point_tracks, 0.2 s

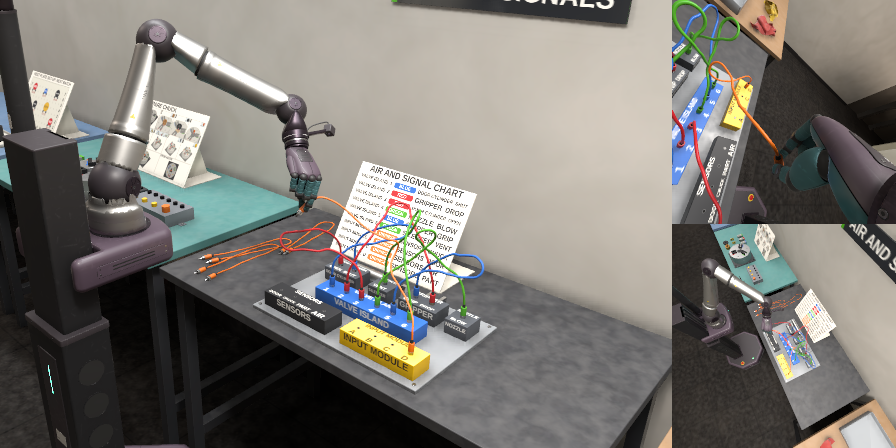R -77 -46 1597, -17 93 32, 48 36 -80, 1, tips 15 36 124, 16 59 125, 6 45 62, -10 43 56, -22 42 51. Base. Camera 1726, 2 -92 -40
0: (311.1, 156.2, 1.559)
1: (301.2, 202.4, 1.606)
2: (305.1, 205.4, 1.589)
3: (0.015, 0.036, 0.124)
4: (0.016, 0.059, 0.125)
5: (0.006, 0.045, 0.062)
6: (-0.010, 0.043, 0.056)
7: (-0.022, 0.042, 0.051)
base: (0.000, 0.000, 0.000)

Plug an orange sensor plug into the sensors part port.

0: (303.5, 156.8, 1.547)
1: (302.0, 202.7, 1.603)
2: (306.3, 205.4, 1.588)
3: (0.016, 0.047, 0.121)
4: (0.018, 0.048, 0.122)
5: (0.006, 0.045, 0.063)
